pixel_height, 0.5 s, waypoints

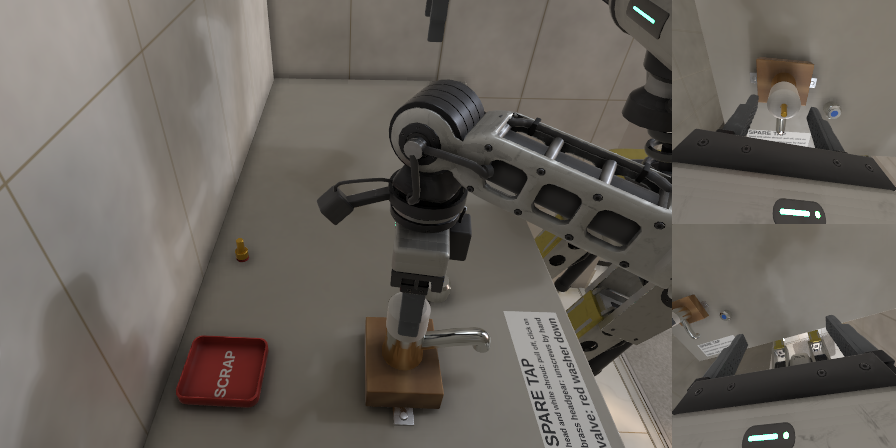R 146 203 712, 0 100 0, 12 0 99, 110. L 83 385 333, 1 100 1, 18 -1 98, 69. Base. Camera 526, 0 64 76, 100 0 0

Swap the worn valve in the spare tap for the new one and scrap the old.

R433018322 L407315106500510500489
